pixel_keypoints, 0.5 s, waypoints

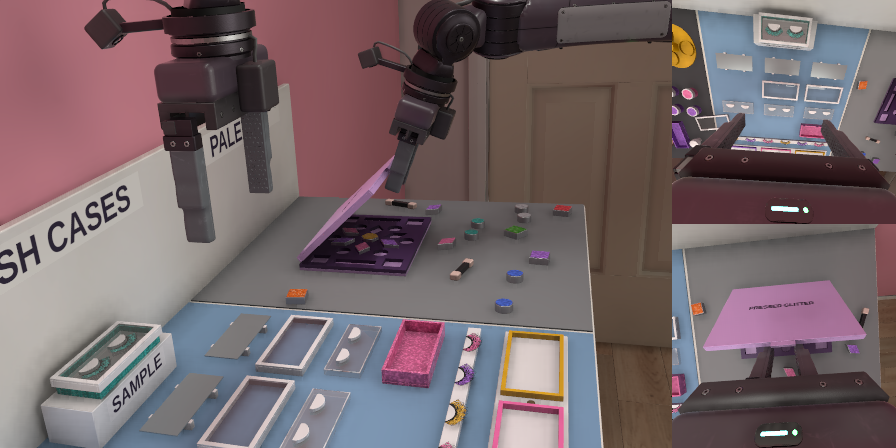R 85 -63 989, -26 87 43, 28 -35 89, 29. L -86 -19 597, 7 94 35, 29 -35 89, 110. Base. Camera 391, -7 -94 -35

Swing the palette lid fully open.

R542266504513396504523382504 L377247500 B500500500
